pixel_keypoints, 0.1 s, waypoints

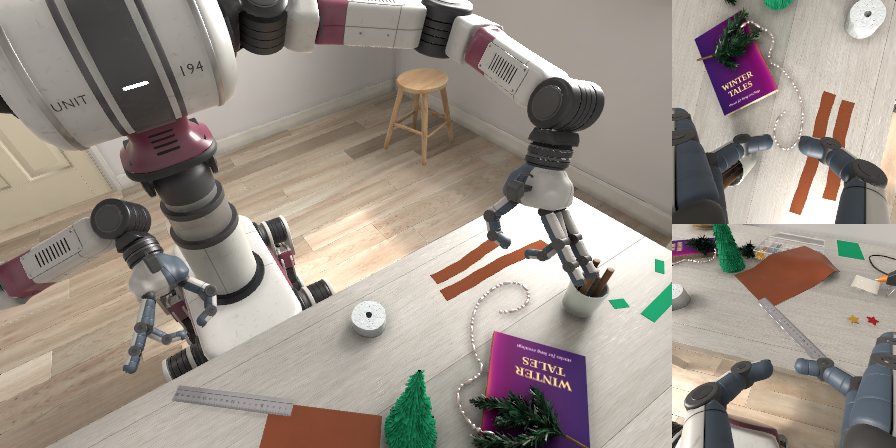R -239 182 620, 58 81 -11, -72 44 -54, 22, tips 0 -20 129, 23 101 131, 0 19 131, -23 101 131. L 298 48 606, -11 93 36, -59 -35 73, 26, tips 0 24 129, 23 -101 131, 0 -19 130, -23 -101 131. Camera 1351, -11 -72 -69

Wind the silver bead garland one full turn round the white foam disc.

R321572501368650498348670502t500500500i500502497m500501500r500502497 L706478472672565496694585502t500498500i500498499m500503499r500498499
